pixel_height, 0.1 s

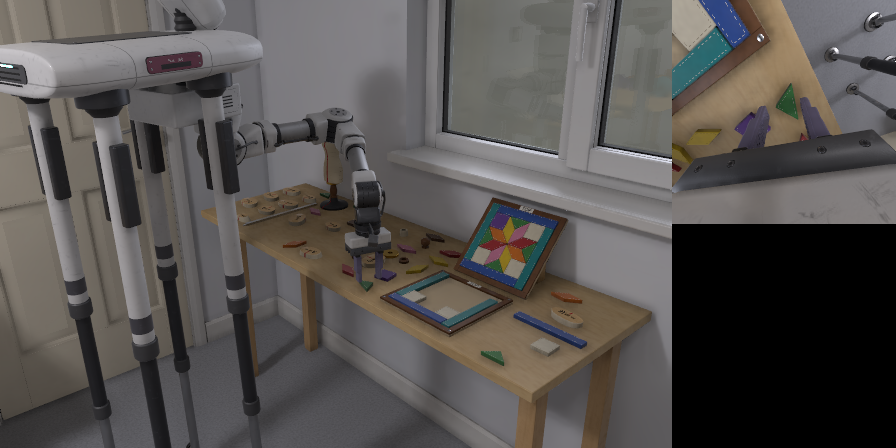R 61 705 1428, 1 100 0, -94 0 -34, 45. Base. Camera 741, -1 36 93, 100 4 0

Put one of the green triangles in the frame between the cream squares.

R367276030500501501500 B500500500
